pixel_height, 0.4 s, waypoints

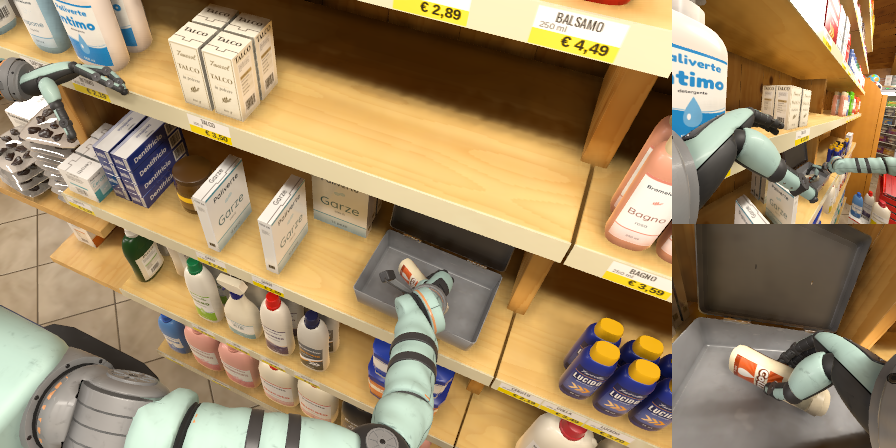R 174 915 565, -21 87 46, 85 -7 52, 23, tips 14 20 105, 18 55 105, 4 55 105. L -361 524 630, 70 45 -56, -71 39 -58, 81, tips 13 10 103, 18 -89 104, 3 -89 105. Camera 948, 0 79 62, 100 0 0

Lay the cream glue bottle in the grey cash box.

R422285030500500500502t500498500i500501500m500501500 L093109425500500500500
